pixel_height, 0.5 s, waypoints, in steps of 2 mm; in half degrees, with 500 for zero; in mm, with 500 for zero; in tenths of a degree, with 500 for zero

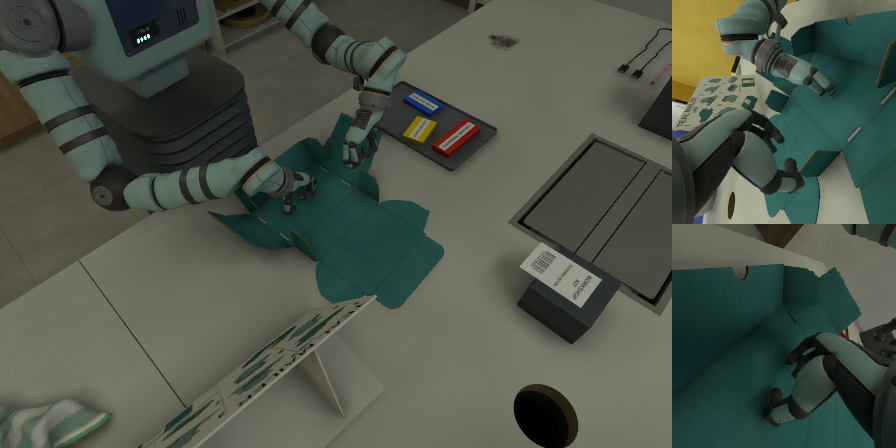R -98 721 617, 7 100 -6, 65 0 76, 24, tips 13 14 90, 14 64 90, 5 37 61. L 41 623 646, 20 97 -17, 65 -1 76, 15, tips 14 -21 90, 15 -59 91, 5 -37 62. Base. Camera 1470, -2 79 61, 100 3 0

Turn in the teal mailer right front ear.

R301207368501500500502t500500501i499501502m500500500 L365170413500500500501t500501501i500501500m500500500 B501500500
